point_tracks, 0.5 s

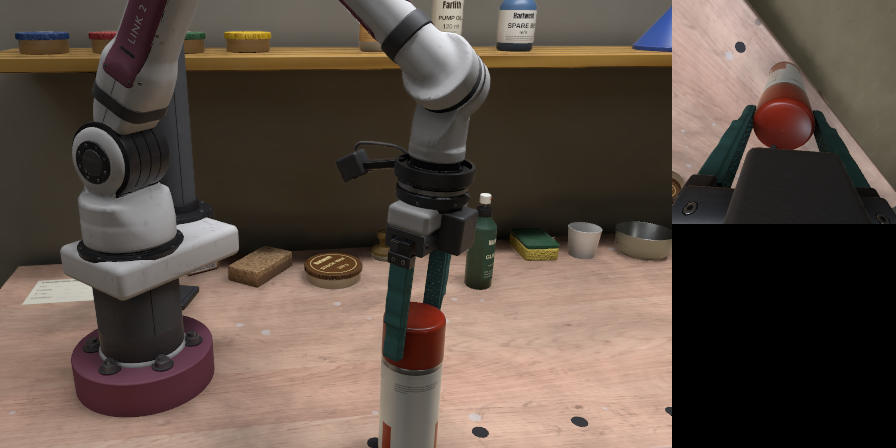R 75 104 591, -7 92 38, -59 27 -76, 60. Camera 448, 1 -94 -34
0: (427.1, 215.7, 0.546)
1: (431.6, 313.9, 0.622)
2: (390.5, 347.1, 0.561)

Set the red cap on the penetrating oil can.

0: (426.9, 220.1, 0.547)
1: (435.6, 314.3, 0.630)
2: (385.2, 355.4, 0.555)
